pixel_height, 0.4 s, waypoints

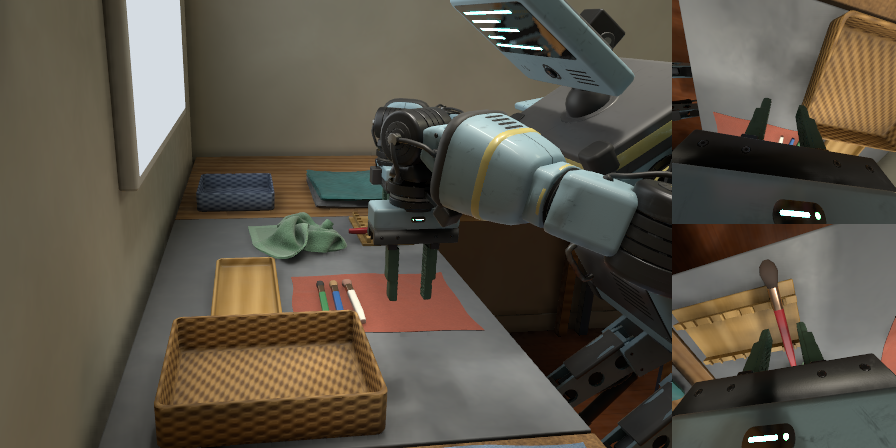R 128 411 1324, 0 100 -1, 13 -1 -99, 36. L 107 340 764, 1 100 -1, -99 1 -14, 36. Base. Camera 472, 1 31 95, 100 -2 0

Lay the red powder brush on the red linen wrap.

R387226037501500499500 L408289131 B500500500
